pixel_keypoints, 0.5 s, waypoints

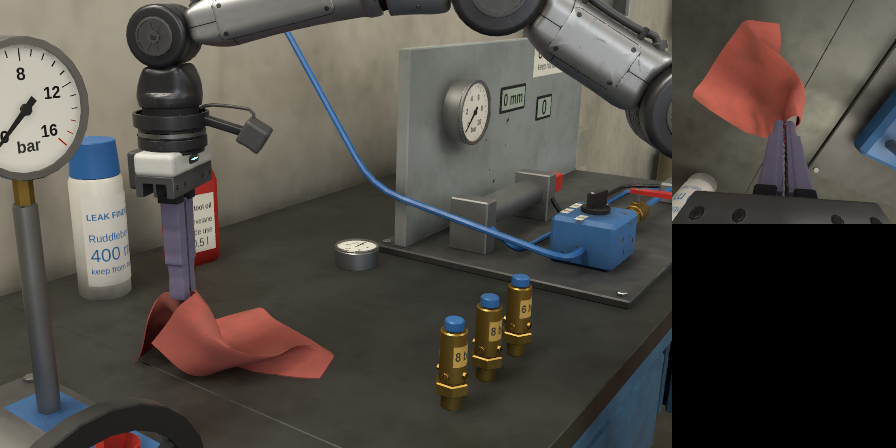R -151 60 747, 1 96 28, -27 27 -92, 2. Camera 361, 0 -96 -28

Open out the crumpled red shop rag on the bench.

R404199502414384498404388506
